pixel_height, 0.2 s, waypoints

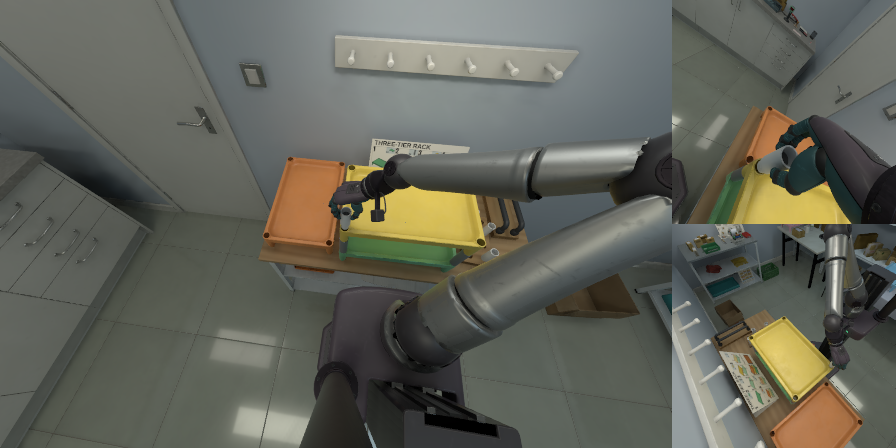R 29 585 355, 0 100 0, -97 0 26, 25, tips 16 25 124, 24 65 125, 6 66 125, -10 43 56, -21 40 52. Base. Camera 958, 0 87 48, 100 0 0

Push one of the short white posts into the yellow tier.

R344216361500500500485t501517496i499491497m500493497r500499500l501500500
